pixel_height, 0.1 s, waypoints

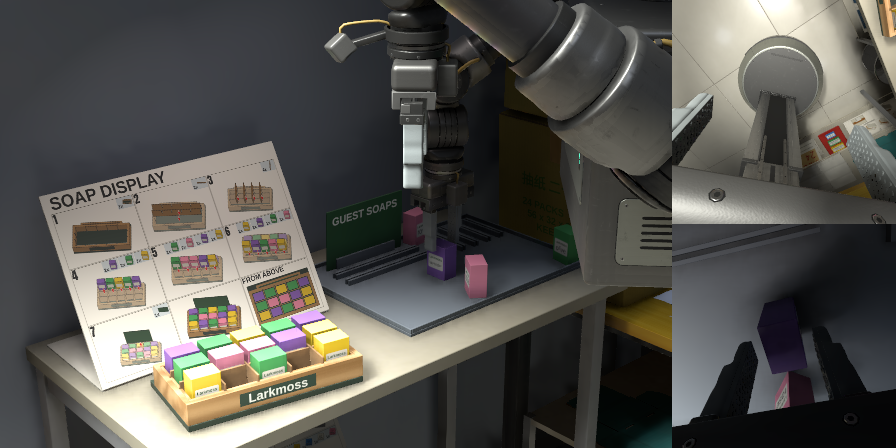R 172 746 1828, 0 100 0, 76 0 65, 46. L 82 393 1201, 0 100 0, 11 0 99, 110. Base. Camera 821, -1 36 93, 100 2 0

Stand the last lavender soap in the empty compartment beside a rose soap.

R441238075500501501498 B500500500
